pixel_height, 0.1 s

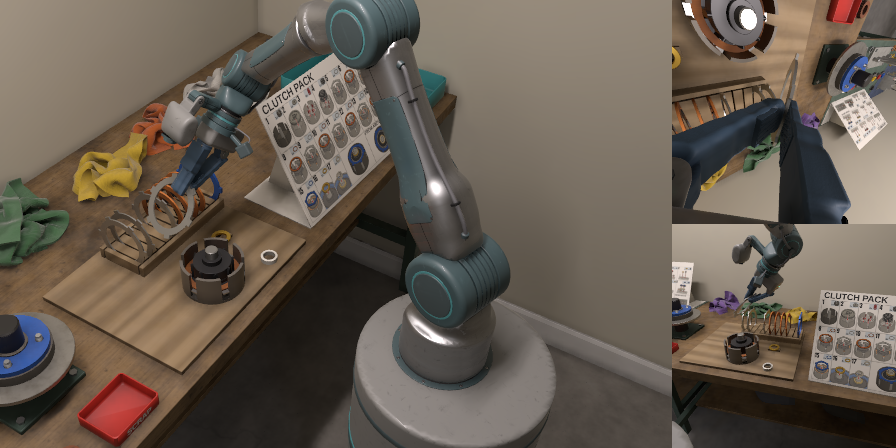R -254 890 1131, -50 77 -40, -52 -63 -58, 2. Base. Camera 1108, 3 65 76, 100 -5 0

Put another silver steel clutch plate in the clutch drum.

R201191219478511521498 B500500500
